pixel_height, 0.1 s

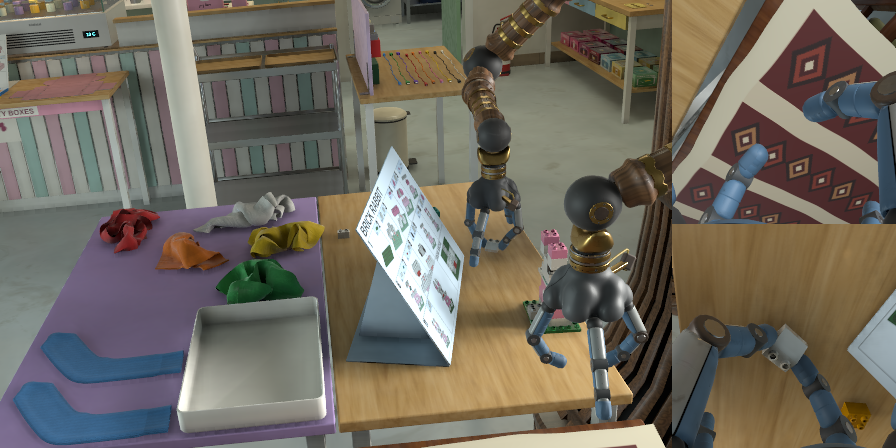R 328 873 1767, 0 100 0, -86 0 51, 26, tips 0 -22 178, 132 0 167, 0 23 178, -132 0 168. L 342 751 1056, 0 100 0, 100 0 -9, 53, tips 0 36 166, 146 0 158, 0 -36 166, -146 0 158. Base. Camera 909, -3 41 91, 100 8 0

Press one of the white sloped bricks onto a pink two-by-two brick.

R497234070500494500485t500511494i495500504m500485492r508500505 L583363158t500500500i500500500m500500499r500500501 B500500500
